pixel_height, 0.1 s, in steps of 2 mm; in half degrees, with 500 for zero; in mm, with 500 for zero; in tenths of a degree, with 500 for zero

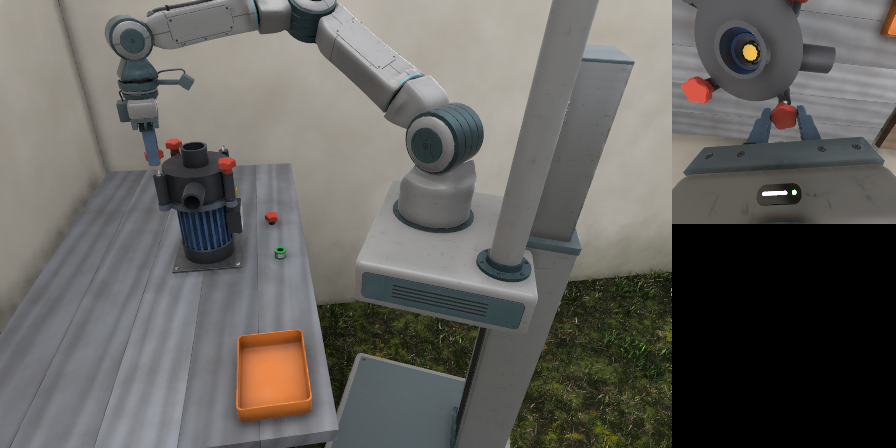R -366 356 836, 0 100 0, 34 0 -94, 36. Base. Camera 1401, 1 52 85, 100 -2 0

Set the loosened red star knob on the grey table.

R162136538500534500491 B500500500
